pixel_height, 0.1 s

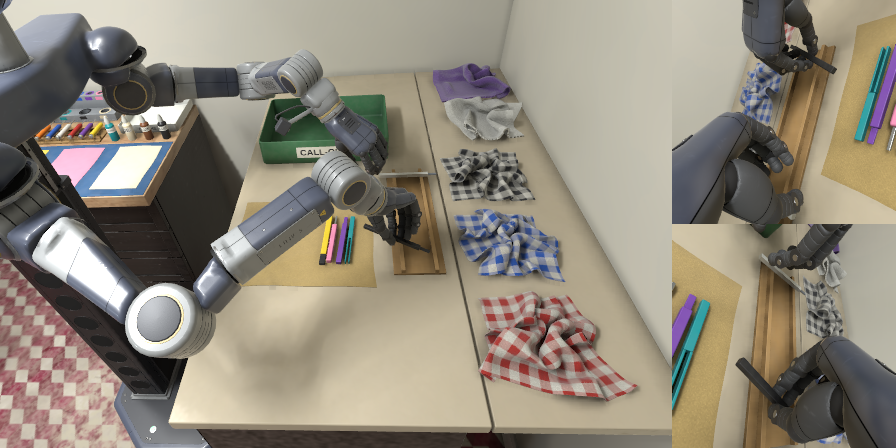R 71 581 560, 24 96 -13, 47 0 88, 4, tips 15 37 124, 21 56 125, 4 56 125, -12 51 122, -27 52 109. L 20 548 733, 18 96 20, -74 0 67, 26, tips 15 -26 124, 21 -67 125, 4 -67 125, -13 -68 121, -27 -70 109. Base. Camera 641, -5 70 72, 100 7 0

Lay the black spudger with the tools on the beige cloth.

R385232059500517500496t501513495i500491497m500496498r500499500l500500500 L366163095500512500501t500500500i500500500m500500500r500500500l500500500 B500500500
